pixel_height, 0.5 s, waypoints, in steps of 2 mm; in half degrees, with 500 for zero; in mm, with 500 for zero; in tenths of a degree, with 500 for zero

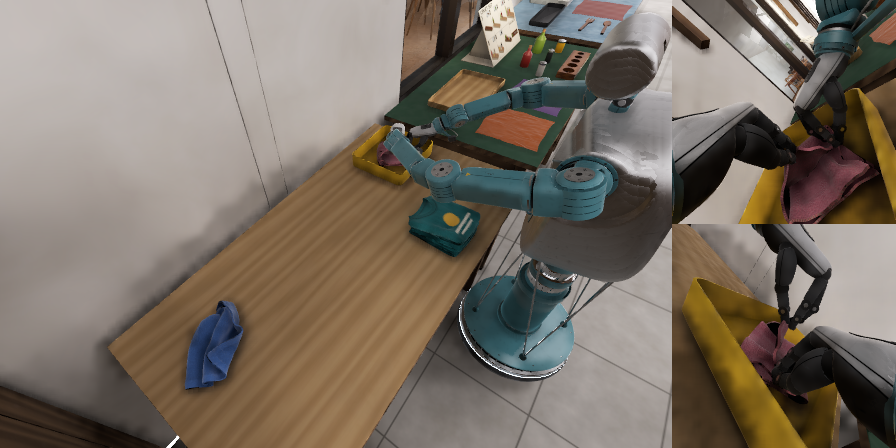R 247 886 1169, -34 94 -3, -93 -33 17, 0, tips 14 42 124, 21 50 125, 5 47 125. L 184 825 1144, 0 90 44, -13 44 -89, 0, tips 13 -39 125, 21 -51 126, 4 -48 124. Base. Camera 1719, -5 75 66, 100 7 0

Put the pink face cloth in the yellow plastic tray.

R408151414497496507500t501510496i499493497m500497498 L399145443504501497500t504484495i499513495m500502499
